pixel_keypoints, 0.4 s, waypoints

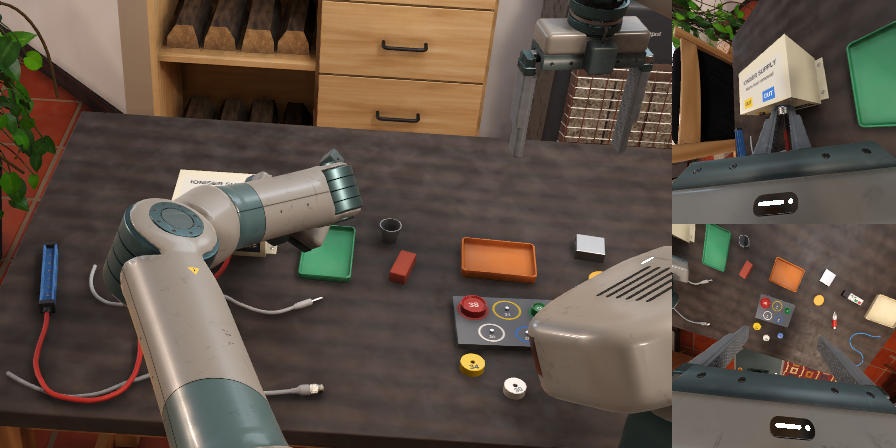R 299 -105 1338, -5 80 60, 99 -6 15, 128. L -153 12 1570, -57 20 80, 75 54 40, 17. Camera 1015, 5 -80 -60

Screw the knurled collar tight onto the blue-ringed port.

R747253500674381500783373500 L458514513403521500394501500
